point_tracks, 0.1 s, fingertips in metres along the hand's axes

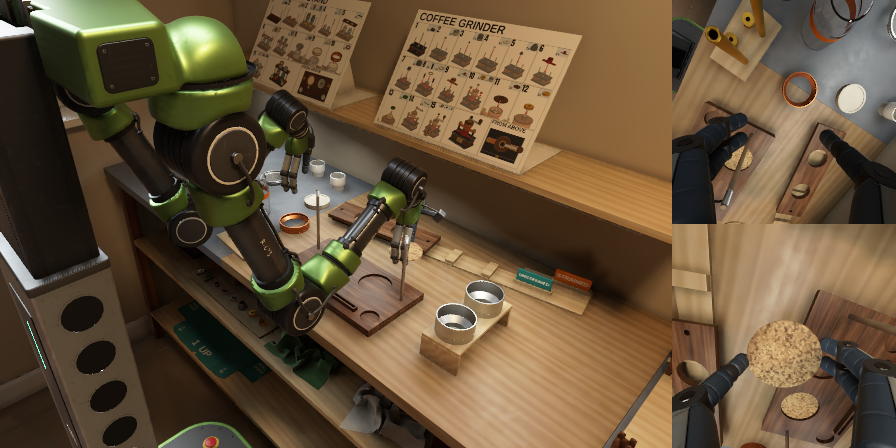R 169 59 1263, 0 84 54, -38 50 -78, 75, tips 0 -47 146, 12 46 147, -12 46 147. L -100 -122 1375, -6 78 62, 35 -57 74, 79, tips 0 48 146, 12 -48 147, -12 -48 147. Base. Camera 1623, 0 -85 -52
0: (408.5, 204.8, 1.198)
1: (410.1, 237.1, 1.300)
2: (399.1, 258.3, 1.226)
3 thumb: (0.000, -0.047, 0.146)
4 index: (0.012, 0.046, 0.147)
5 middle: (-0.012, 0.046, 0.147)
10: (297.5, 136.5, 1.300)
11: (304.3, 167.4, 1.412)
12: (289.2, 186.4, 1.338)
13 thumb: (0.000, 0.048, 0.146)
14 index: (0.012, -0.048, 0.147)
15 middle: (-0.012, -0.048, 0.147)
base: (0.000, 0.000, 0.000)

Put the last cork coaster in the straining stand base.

0: (385.6, 219.0, 1.194)
1: (386.1, 252.5, 1.290)
2: (380.2, 271.4, 1.223)
3 thumb: (0.000, -0.042, 0.146)
4 index: (0.012, 0.043, 0.147)
5 middle: (-0.012, 0.042, 0.147)
10: (280.4, 127.6, 1.360)
11: (286.4, 159.9, 1.469)
12: (275.4, 176.7, 1.389)
13 thumb: (0.000, 0.049, 0.146)
14 index: (0.012, -0.047, 0.147)
15 middle: (-0.012, -0.047, 0.147)
